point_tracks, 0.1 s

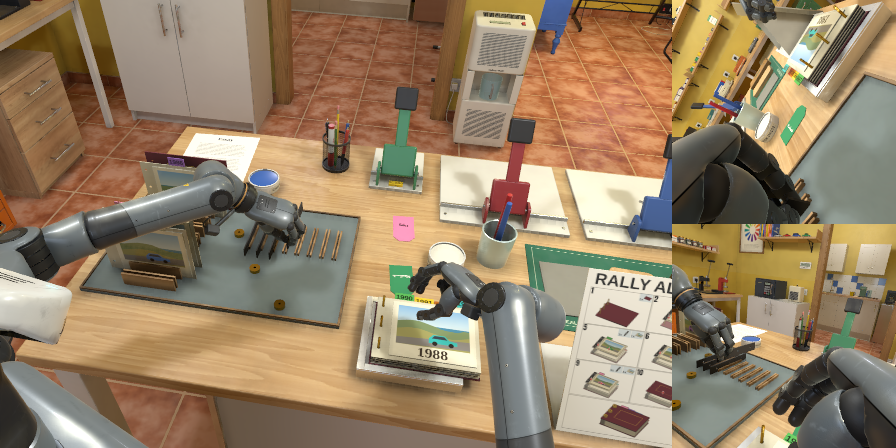R 153 138 924, -58 49 64, -8 -82 56, 36, tips 17 21 123, 26 73 125, 6 73 124, -13 40 66. L -108 33 1145, 19 51 84, -97 -3 23, 0, tips 16 -41 123, 24 -54 124, 6 -55 124, -13 -40 60. Base. Camera 870, 3 -76 -65
0: (470.2, 270.3, 0.847)
1: (422.7, 313.6, 0.908)
2: (417.4, 285.4, 0.940)
3: (0.017, 0.021, 0.123)
4: (0.026, 0.073, 0.125)
5: (0.006, 0.073, 0.124)
6: (-0.013, 0.040, 0.066)
10: (271.0, 208.8, 1.045)
11: (282.4, 237.4, 1.148)
12: (290.9, 237.7, 1.143)
13: (0.016, -0.041, 0.123)
14: (0.024, -0.054, 0.124)
15: (0.006, -0.055, 0.124)
16: (-0.013, -0.040, 0.060)
base: (0.000, 0.000, 0.000)

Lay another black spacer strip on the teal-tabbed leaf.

0: (463.5, 262.9, 0.845)
1: (417.3, 305.0, 0.912)
2: (409.6, 275.9, 0.938)
3: (0.017, 0.020, 0.123)
6: (-0.013, 0.040, 0.067)
10: (274.8, 215.8, 1.014)
11: (293.9, 246.9, 1.110)
12: (302.3, 246.6, 1.103)
13: (0.022, -0.071, 0.107)
14: (0.023, -0.038, 0.117)
15: (0.006, -0.041, 0.116)
16: (-0.013, -0.041, 0.057)
